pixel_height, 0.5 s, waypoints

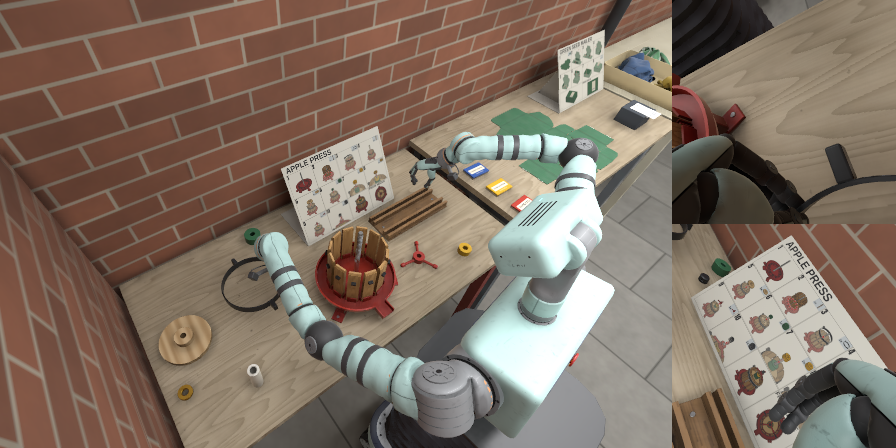R 307 850 903, 0 100 -1, -87 0 49, 25, tips 13 21 105, 18 58 106, 4 59 105. L -137 1015 585, -37 92 14, -85 -40 33, 0, tips 13 -33 104, 18 -43 104, 4 -46 105. Base. Camera 1092, 2 76 65, 100 -3 0

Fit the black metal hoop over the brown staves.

R420182241500500500501t500499500i500501500m500500500 L292269177501549501500t506462475i498524485m500514492 B500500500
